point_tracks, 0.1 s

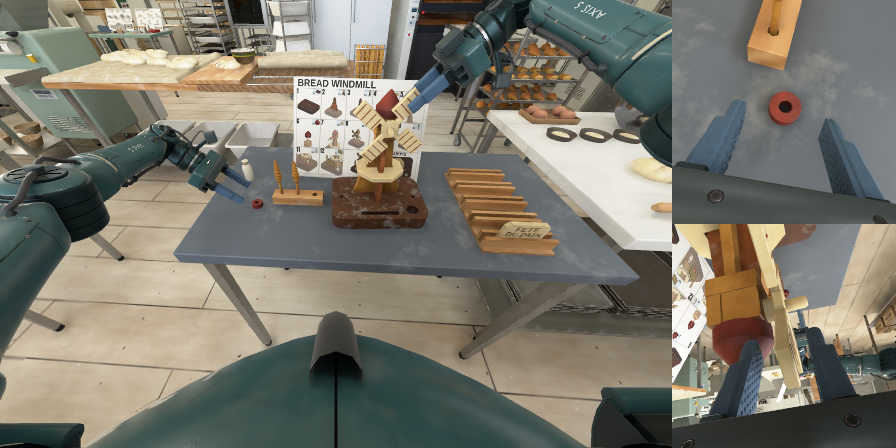R 155 -248 453, -70 50 51, 1 72 -69, 36. L -267 -94 639, 71 48 52, 0 73 -68, 60. Base. Head 0 46. Camera 448, 0 -69 -72
0: (471.5, 46.5, 0.392)
1: (408.3, 95.6, 0.473)
2: (415.1, 105.1, 0.434)
10: (198.3, 163.9, 0.577)
11: (237.2, 199.1, 0.612)
12: (245.1, 181.5, 0.667)
base: (0.000, 0.000, 0.000)
head: (0.000, 0.803)

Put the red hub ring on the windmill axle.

0: (471.6, 46.6, 0.391)
1: (408.2, 95.4, 0.474)
2: (415.4, 105.4, 0.432)
head: (-0.001, 0.801)
